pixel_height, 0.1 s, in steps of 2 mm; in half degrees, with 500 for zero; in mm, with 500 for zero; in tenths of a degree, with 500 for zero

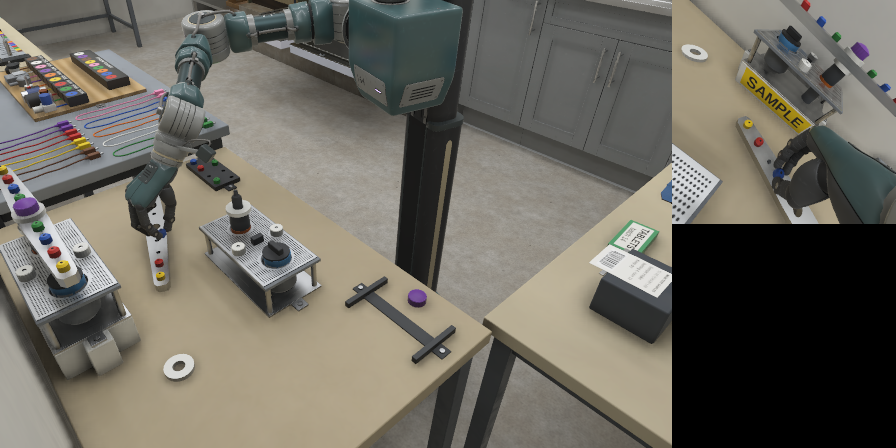R -354 602 783, 1 100 2, -70 2 -72, 8, tips 15 34 124, 23 57 125, 6 57 124, -10 43 56, -22 42 51. Base. Camera 1458, -1 60 80, 100 1 0

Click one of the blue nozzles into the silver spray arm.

R155240422500510501492t501509498i499496499m500497499r500499500l501500500 B500500500
